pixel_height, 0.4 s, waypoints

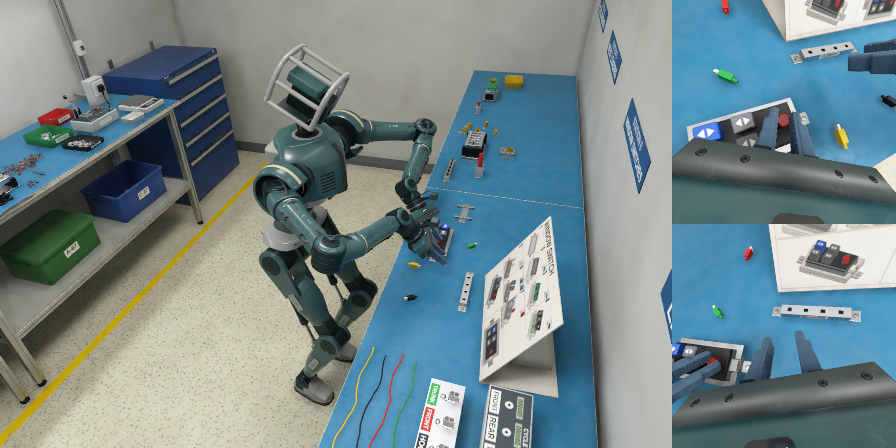R 275 1010 1183, 69 73 -3, -5 0 -100, 31. L 283 1046 1321, 45 69 -57, -78 -1 -63, 17. Base. Camera 1101, -4 59 81, 100 6 0

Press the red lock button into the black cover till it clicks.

R441256092 L436238052502499502515 B500500500
